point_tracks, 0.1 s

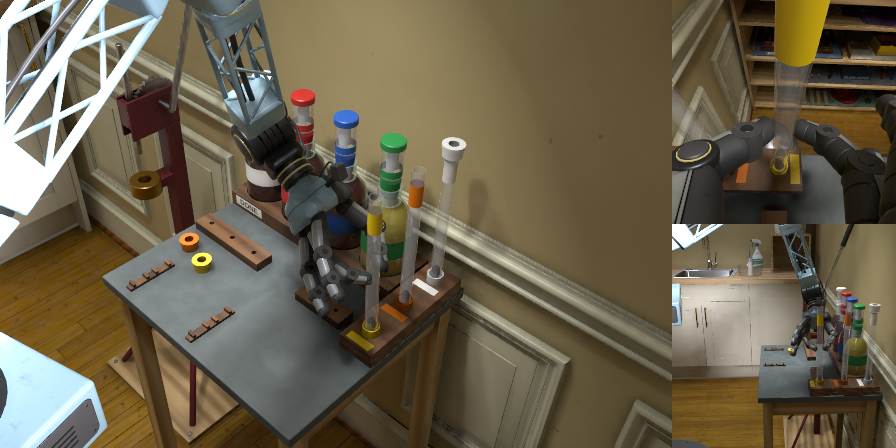R 53 68 1111, 62 77 -14, -70 45 -56, 14, tips 0 -19 174, 30 95 176, 0 18 177, -30 94 176. Camera 935, 1 -77 -63
0: (321.6, 207.7, 1.128)
1: (375.3, 261.0, 1.120)
2: (361.0, 271.4, 1.102)
3: (0.000, -0.019, 0.174)
4: (0.030, 0.095, 0.176)
5: (0.000, 0.018, 0.177)
6: (-0.030, 0.094, 0.176)

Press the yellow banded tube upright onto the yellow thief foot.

0: (321.7, 212.7, 1.133)
1: (372.0, 268.0, 1.123)
2: (363.6, 274.2, 1.111)
3: (0.000, 0.011, 0.159)
5: (0.000, -0.029, 0.148)
